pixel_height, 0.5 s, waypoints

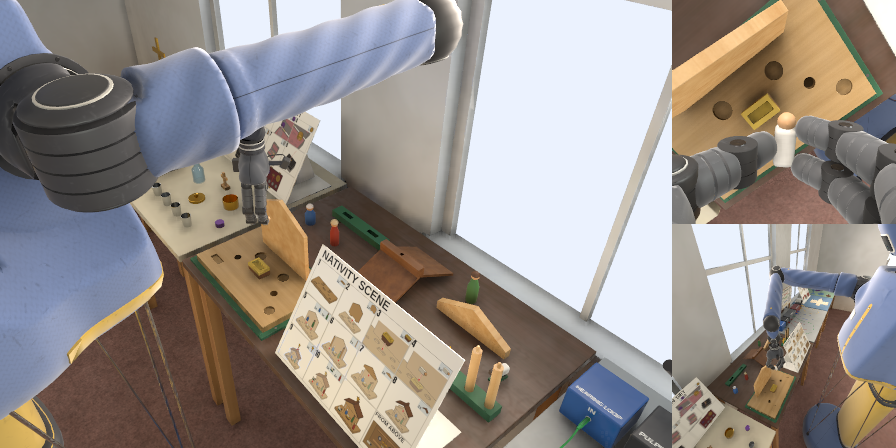R -195 798 1115, 1 100 -3, -4 -3 -100, 11, tips 0 -17 176, 15 18 178, -15 17 178. Base. Camera 1048, 0 60 80, 100 1 0

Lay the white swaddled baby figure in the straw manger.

R244234186499543501489t500508497i500493498m500493498
